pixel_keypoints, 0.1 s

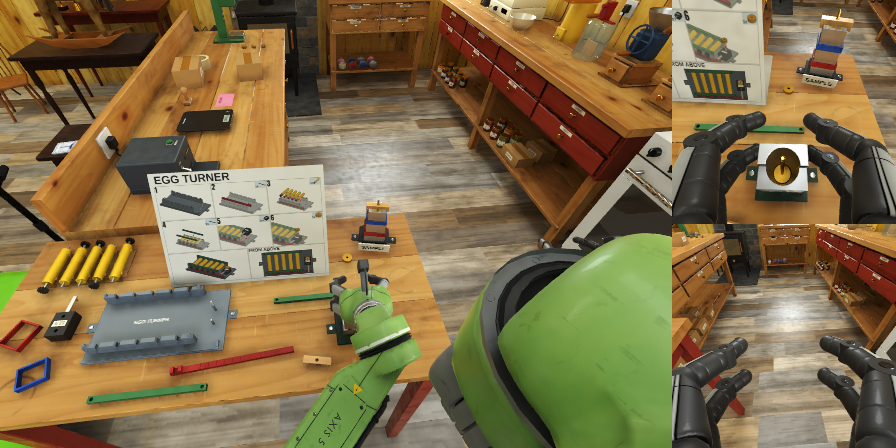R 544 59 770, -5 -38 92, 100 -4 4, 69, tips 18 -43 146, 18 43 146, -18 43 146, -18 -42 146. L 43 135 673, -9 -12 99, 99 -9 8, 35, tips 18 26 147, 18 -26 147, -18 -29 147, -18 28 146. Base. Camera 734, 0 -68 -73

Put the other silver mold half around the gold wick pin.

R761573500702536500740533500t500500500i500500500m500500500r500500500 L529627505531593504508597505i500499500m500539483r500462484
